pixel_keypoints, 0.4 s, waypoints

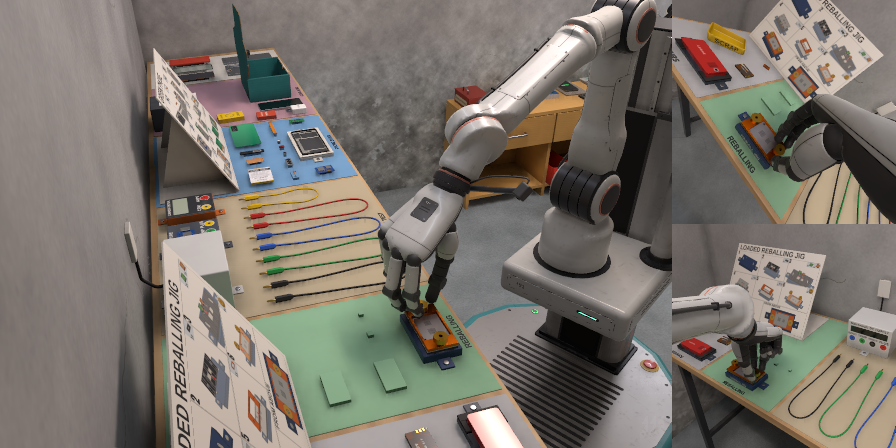R 149 129 1052, 3 86 52, -77 35 -53, 25, tips 21 43 177, 34 89 178, 8 89 178, -14 57 91, -30 55 82. Base. Camera 721, -4 -85 -53

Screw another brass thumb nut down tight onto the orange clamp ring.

R588525502592605500576619502t500501500i500500500m500500500r500500503l500500502 B500500500
